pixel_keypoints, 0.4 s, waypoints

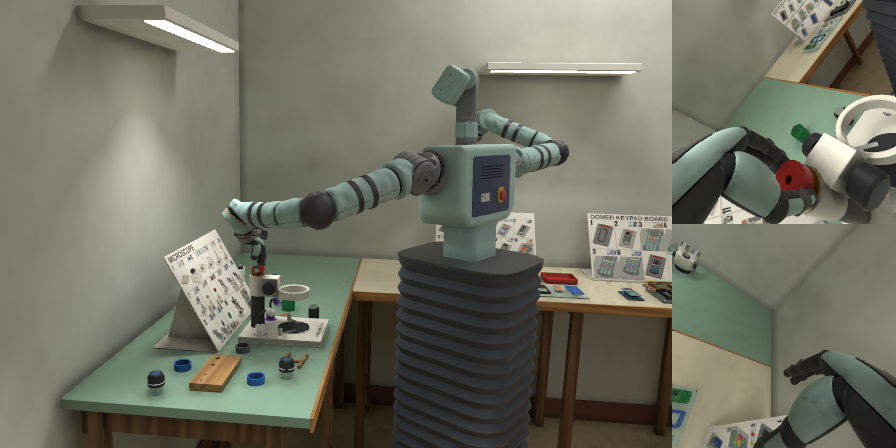R 483 -234 2238, -2 98 18, -78 -13 61, 81, tips 13 -10 103, 18 89 104, 3 90 105. L -235 132 1691, -2 98 18, -27 17 -95, 29, tips 22 -18 104, 17 -61 105, 5 -58 104. Base. Camera 631, 2 -98 -17

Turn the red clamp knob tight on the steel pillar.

R622365500t500500500i500500500m500500500 L422505500417568498426561502t497504500i500498500m501496500 B500500500
